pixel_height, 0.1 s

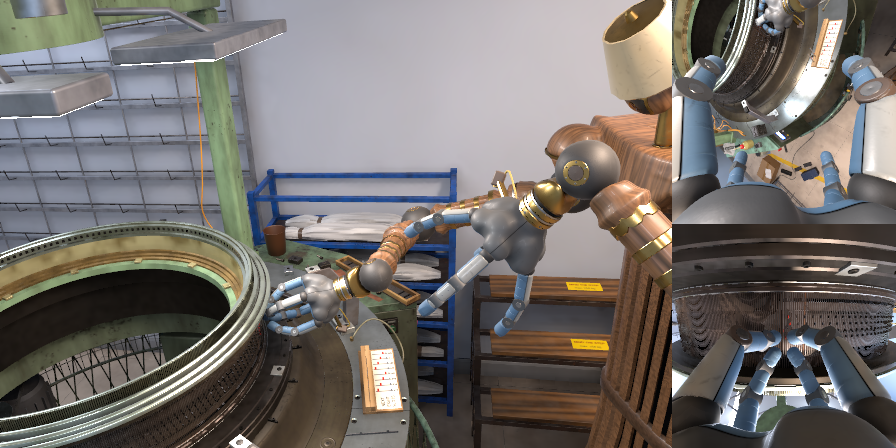R -217 773 1165, -94 34 -2, -23 -66 -71, 20, tips 0 -20 179, 20 0 179, 0 20 179, -20 0 179. L 171 487 815, -55 76 34, 57 4 82, 195, tips 0 110 179, 110 0 179, 0 -110 179, -110 0 179. Camera 996, -3 41 91, 100 7 0

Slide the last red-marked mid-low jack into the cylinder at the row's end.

R276315222500500500499t500500500i500500500m500500500r500500500 L456277509500500500500
